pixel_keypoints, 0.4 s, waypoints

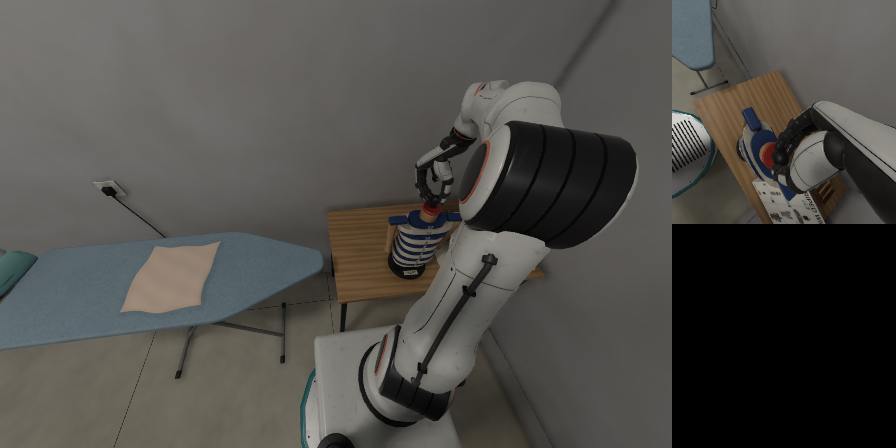R 324 -87 732, 26 85 46, -47 -30 83, 23, tips 21 43 176, 33 86 177, 9 89 178, -15 61 79, -31 59 72. Base. Camera 921, 0 -64 -76

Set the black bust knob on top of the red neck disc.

R607402510599461509597457495t503508498i500496499m500495498r500500500l501500500 B500500500
